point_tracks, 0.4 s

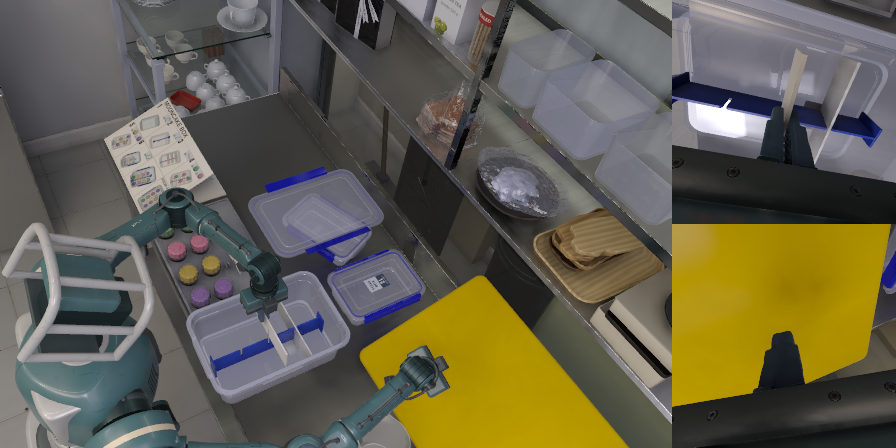R 250 359 1521, 36 17 91, -45 -83 34, 0. L -187 238 1596, -10 65 76, 86 -32 39, 3. Base. Camera 1508, 11 -64 -76
0: (424.8, 370.7, 1.411)
1: (438.1, 372.1, 1.518)
2: (434.0, 364.8, 1.524)
10: (263.2, 288.7, 1.506)
11: (266.8, 313.2, 1.601)
12: (258.6, 316.6, 1.592)
base: (0.000, 0.000, 0.000)

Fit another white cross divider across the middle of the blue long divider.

0: (424.8, 370.7, 1.411)
1: (438.1, 372.2, 1.518)
2: (434.0, 364.9, 1.524)
10: (263.6, 290.4, 1.512)
11: (266.6, 315.0, 1.607)
12: (259.6, 317.9, 1.599)
